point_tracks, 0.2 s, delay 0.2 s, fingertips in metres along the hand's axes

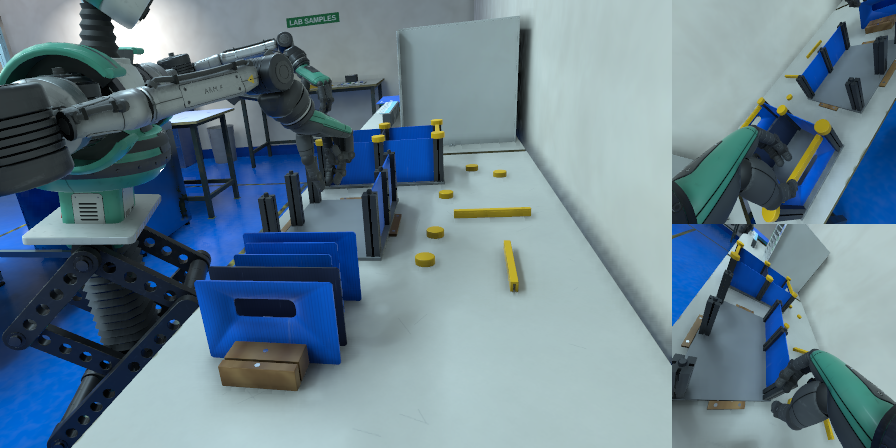R -16 -77 813, 16 90 40, 61 -41 68, 18, tips 15 30 125, 23 63 125, 6 63 126, -10 40 66, -22 40 60. L -56 -338 1402, 10 93 35, -80 -13 58, 26, tips 15 -26 124, 23 -67 126, 6 -67 125, -10 -40 66, -21 -39 59. Base. Camera 1184, -10 -93 -35
0: (313.6, 109.4, 0.765)
1: (318.8, 182.4, 0.801)
2: (332.5, 174.8, 0.826)
3 thumb: (0.015, 0.030, 0.125)
4 index: (0.023, 0.063, 0.125)
5 middle: (0.006, 0.063, 0.126)
6 ring: (-0.010, 0.040, 0.066)
7 little: (-0.022, 0.040, 0.060)
10: (311.7, 67.9, 1.361)
11: (310.5, 110.0, 1.415)
12: (322.4, 109.8, 1.389)
13 thumb: (0.015, -0.026, 0.124)
14 index: (0.023, -0.067, 0.126)
15 middle: (0.006, -0.067, 0.125)
16 ring: (-0.010, -0.040, 0.066)
17 little: (-0.021, -0.039, 0.059)
base: (0.000, 0.000, 0.000)

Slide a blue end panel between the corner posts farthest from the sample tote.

0: (284.2, 130.6, 0.678)
1: (293.2, 211.4, 0.713)
2: (300.8, 201.4, 0.746)
4 index: (0.023, 0.064, 0.125)
10: (311.7, 67.8, 1.361)
11: (310.5, 109.9, 1.416)
12: (322.5, 109.8, 1.389)
13 thumb: (0.015, -0.027, 0.124)
16 ring: (-0.010, -0.040, 0.067)
17 little: (-0.021, -0.038, 0.060)
